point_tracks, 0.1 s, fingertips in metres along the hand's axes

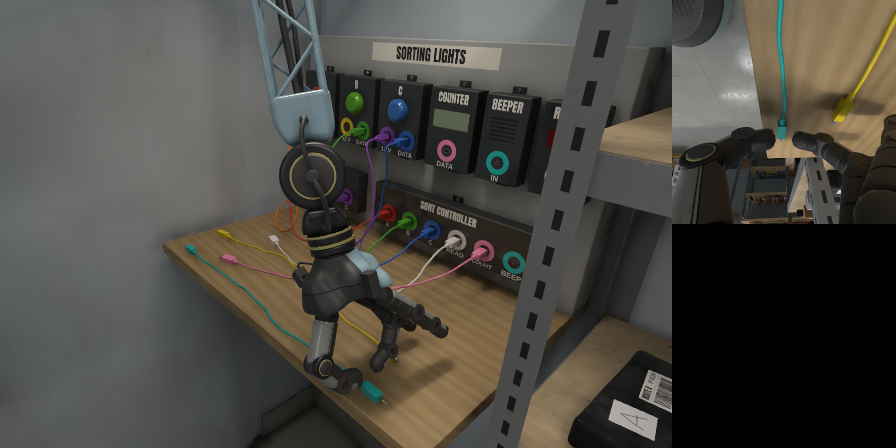R 42 203 588, 25 96 15, 75 -29 59, 20, tips 0 -23 158, 30 125 157, 0 20 160, -30 125 157. Camera 447, 3 -92 -40
0: (344.1, 291.0, 0.570)
1: (355.7, 381.6, 0.576)
2: (376.8, 367.0, 0.600)
3 thumb: (0.000, -0.023, 0.158)
4 index: (0.030, 0.125, 0.157)
5 middle: (0.000, 0.020, 0.160)
6 ring: (-0.030, 0.125, 0.157)

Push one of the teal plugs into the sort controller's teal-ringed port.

0: (343.9, 292.4, 0.571)
1: (355.1, 383.0, 0.577)
2: (376.6, 368.2, 0.600)
4 index: (0.030, 0.124, 0.157)
